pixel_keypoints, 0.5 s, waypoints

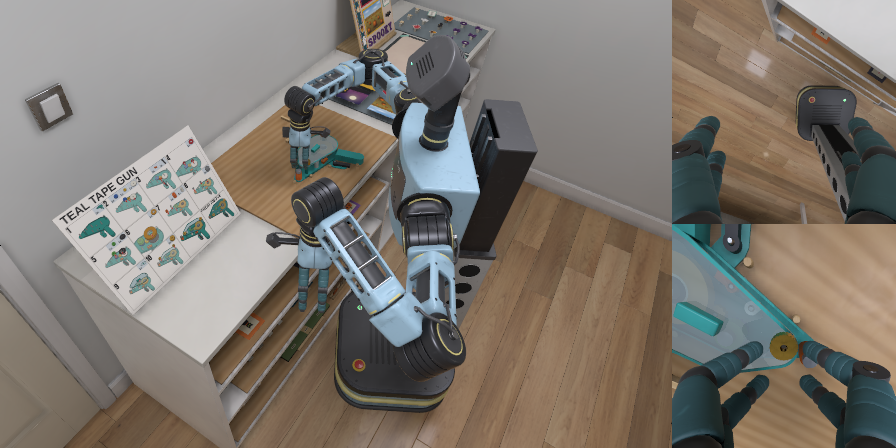R -114 -205 1508, -5 66 75, -2 75 -66, 35, tips 18 -26 131, 19 25 130, -19 23 131, -19 -23 131. L -43 109 957, -6 66 75, 4 -75 66, 112, tips 19 66 131, 19 -66 131, -19 -66 131, -19 66 131. Base. Camera 1064, 6 -66 -75

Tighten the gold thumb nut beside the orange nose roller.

R464346486464386485464400488t500503500i500499501m500501500r500498500 L479523500480541500475620500 B500500500
